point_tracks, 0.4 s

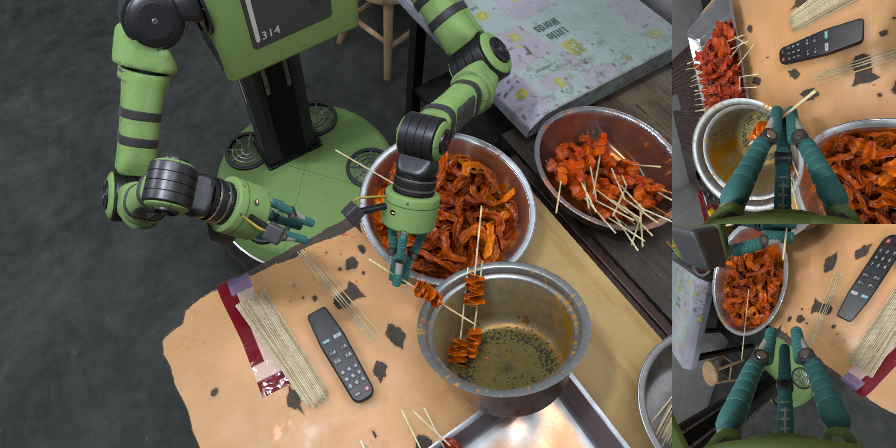R -57 7 865, 71 25 66, -5 95 -30, 20. L 100 84 868, -11 92 38, -69 -35 64, 6. Camera 1504, -8 -48 -87
0: (237.5, 207.3, 0.785)
1: (300.4, 215.4, 0.871)
2: (298.6, 239.3, 0.859)
10: (409.6, 205.9, 0.822)
11: (391.2, 272.4, 0.876)
12: (403.5, 279.0, 0.860)

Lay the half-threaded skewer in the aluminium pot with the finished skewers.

0: (228.7, 205.2, 0.786)
1: (292.6, 214.4, 0.871)
2: (290.0, 238.3, 0.859)
10: (420.5, 237.9, 0.789)
11: (417.6, 309.3, 0.835)
12: (429.9, 311.6, 0.825)
